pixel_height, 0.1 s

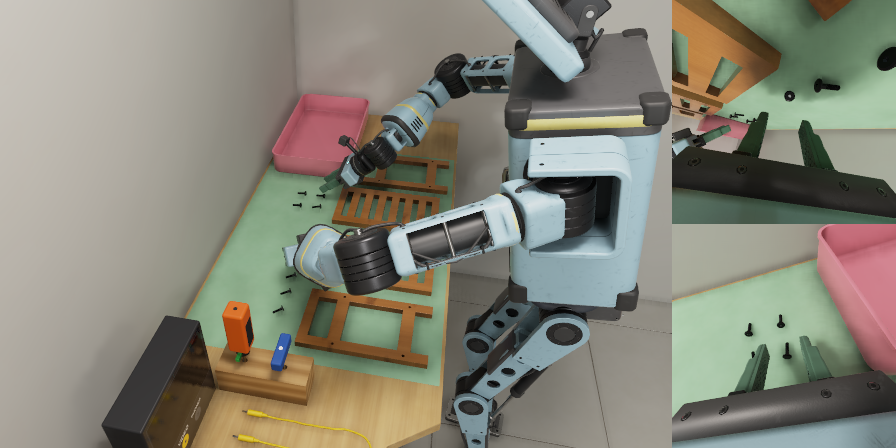R -27 938 1324, -74 64 20, 25 -1 97, 41. L -91 939 1021, -24 65 72, -95 0 -32, 41. Base. Camera 992, 0 64 77, 100 0 0

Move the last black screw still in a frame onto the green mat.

R333172098500500500513 L305242097500500500513 B500500500
